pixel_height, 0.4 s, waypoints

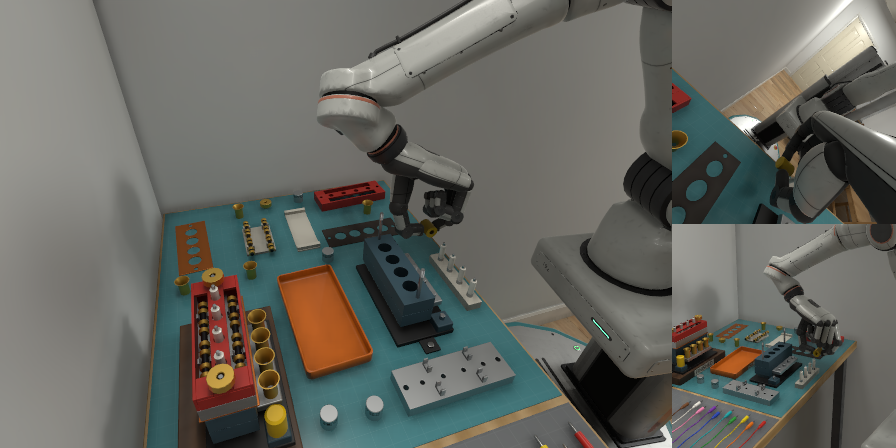R 175 420 543, 13 97 -18, 95 -7 32, 6, tips 25 47 154, 26 84 156, 9 64 89, -14 61 79, -31 59 72. Base. Camera 462, 1 59 81, 100 -1 0

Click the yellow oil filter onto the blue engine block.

R413243005499520501494t501509496i501492496m500499500r500500500l501500500 B500500500
